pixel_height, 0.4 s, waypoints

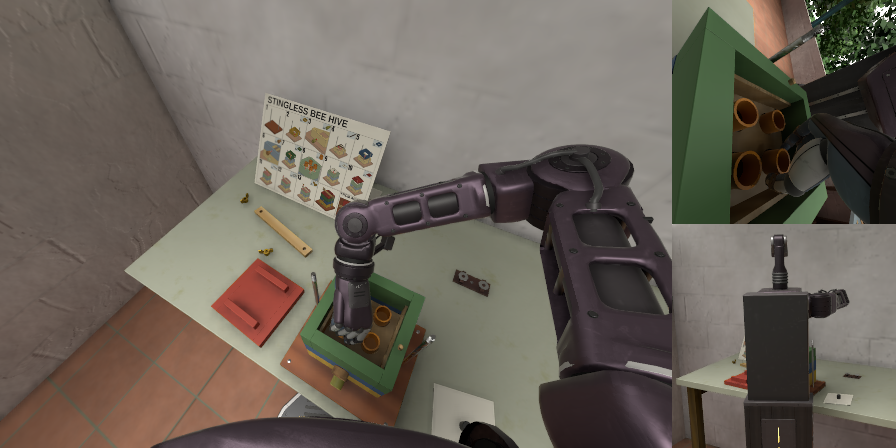R 15 482 135, -32 94 -10, 27 -1 -96, 20, tips 12 17 104, 12 63 105, 6 37 57, -9 35 50, -18 34 45. Base. Camera 647, 0 80 60, 100 0 0

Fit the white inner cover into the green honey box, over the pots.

R344315221500500500501t500500500i500499500m499500505r500498504l501500504 B500500500
